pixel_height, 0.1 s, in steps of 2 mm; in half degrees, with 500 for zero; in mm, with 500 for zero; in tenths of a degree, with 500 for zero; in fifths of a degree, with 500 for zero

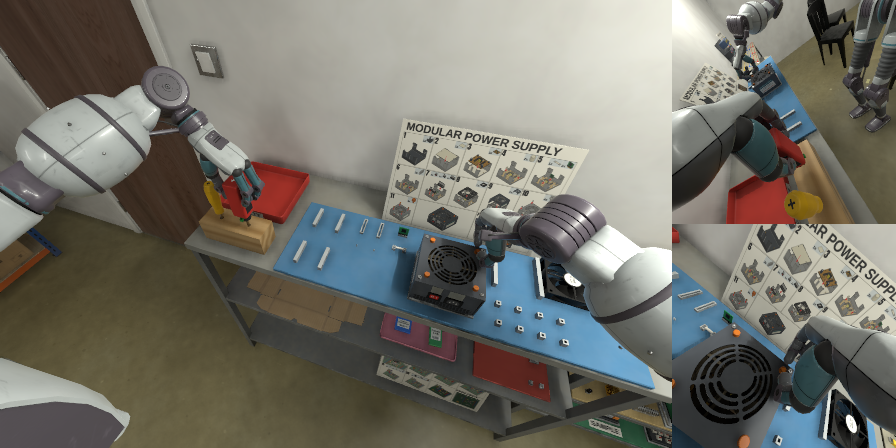R 344 564 413, -1 100 0, 16 0 99, 7, tips 24 38 133, 26 78 135, 9 54 92. L -241 483 523, 0 100 0, -94 0 34, 36, tips 22 -28 153, 30 -85 154, 6 -85 154. Base. Head 14 48. Camera 1517, 0 75 67, 100 0 0

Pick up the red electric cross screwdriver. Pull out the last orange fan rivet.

R481248483500500500501t500500500i500500500m500500500 L234190524500500500485t502472493i499517495m500511497 B500500500
